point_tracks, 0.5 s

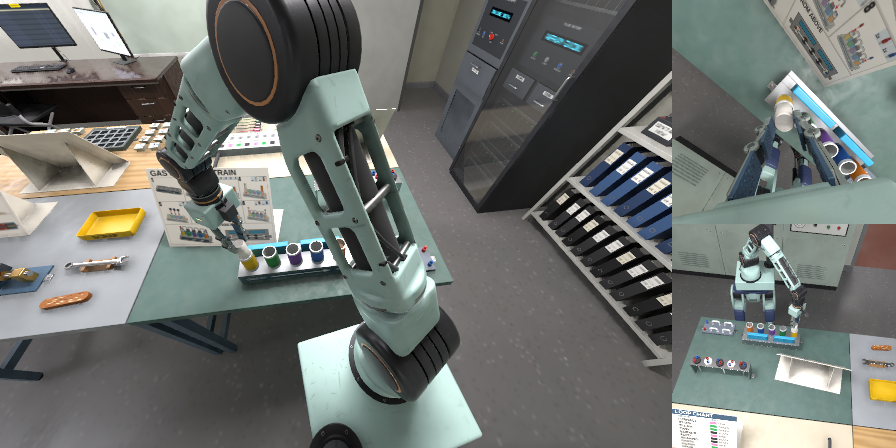R -288 50 647, 0 62 78, 40 -72 57, 33. Base. Head -16 52. Camera 754, 0 -62 -79
0: (218.6, 213.0, 0.553)
1: (229.3, 247.4, 0.632)
2: (241.4, 233.4, 0.662)
base: (0.000, 0.000, 0.000)
head: (-0.280, 0.906)

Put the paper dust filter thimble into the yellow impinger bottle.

0: (226.1, 225.3, 0.591)
1: (236.9, 254.2, 0.675)
2: (244.8, 244.6, 0.696)
head: (-0.280, 0.905)
